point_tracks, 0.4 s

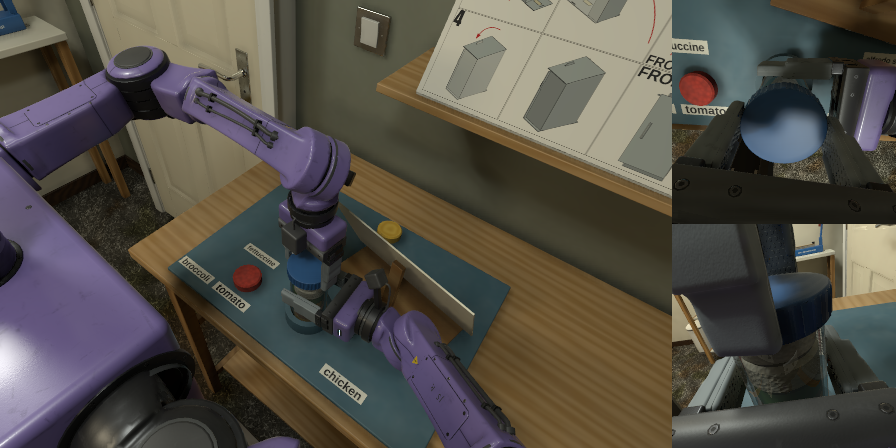R -58 101 693, -84 -39 39, 55 -59 60, 69. L -41 67 645, -7 68 73, 72 54 -43, 74. Base. Camera 682, 7 -68 -73
0: (361.0, 313.3, 0.646)
1: (286.0, 298.5, 0.666)
2: (316.4, 264.1, 0.719)
10: (311.6, 213.1, 0.558)
11: (330.1, 281.7, 0.625)
12: (290.3, 248.1, 0.666)
base: (0.000, 0.000, 0.000)

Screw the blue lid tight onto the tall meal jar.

0: (361.1, 313.3, 0.647)
1: (287.9, 296.7, 0.669)
2: (314.8, 266.0, 0.716)
10: (311.8, 214.4, 0.559)
11: (301.2, 285.7, 0.619)
12: (317.3, 246.5, 0.675)
